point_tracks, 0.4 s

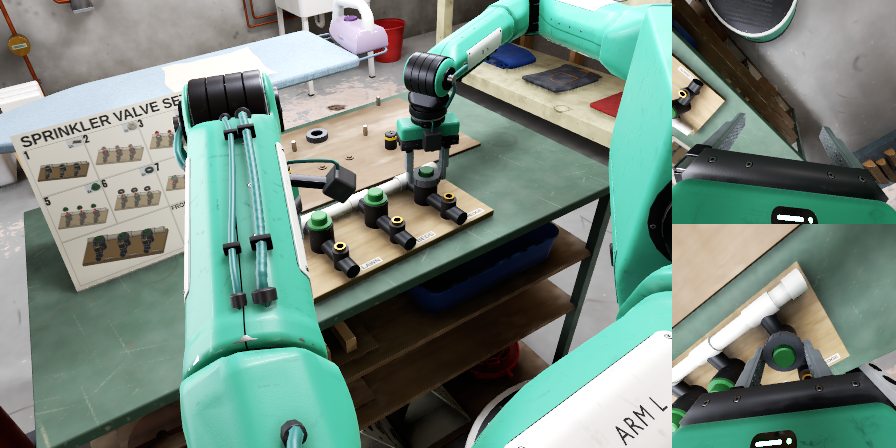R 183 -101 1013, 8 79 61, 99 -13 4, 55. L -71 71 559, 9 79 60, -37 59 -72, 110. Base. Camera 629, -8 -79 -61
0: (426.8, 119.1, 0.940)
1: (406.7, 175.7, 1.011)
2: (443.2, 171.0, 1.014)
10: (251.0, 198.9, 0.487)
11: (242.3, 330.0, 0.512)
12: (295.8, 250.3, 0.606)
base: (0.000, 0.000, 0.000)

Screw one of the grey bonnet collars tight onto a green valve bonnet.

0: (427.5, 118.9, 0.940)
1: (404.6, 170.6, 1.026)
2: (446.2, 175.9, 0.999)
10: (251.3, 198.7, 0.486)
11: (242.4, 329.8, 0.512)
12: (295.9, 250.1, 0.606)
